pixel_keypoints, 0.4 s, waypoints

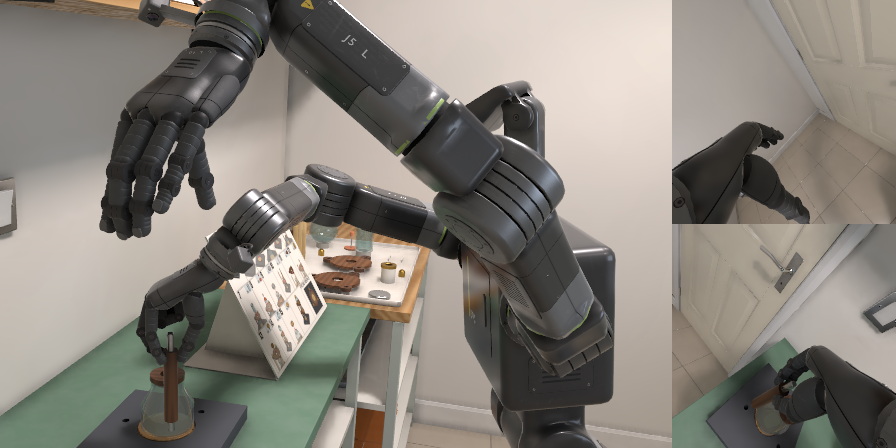R -232 182 979, -10 97 23, -99 -7 -15, 11, tips 15 33 124, 24 59 126, 6 60 124, -11 43 56, -22 42 51. L -146 -14 592, -6 97 23, 44 -18 88, 96, tips 15 12 123, 21 -106 124, 4 -106 125, -13 -107 122, -28 -104 102. Base. Camera 597, 6 -97 -23

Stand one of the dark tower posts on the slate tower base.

R341591506343710504329709506t504521493i498488496m500491495r500500500l501499501 L330259500370459500281491500 B500500500
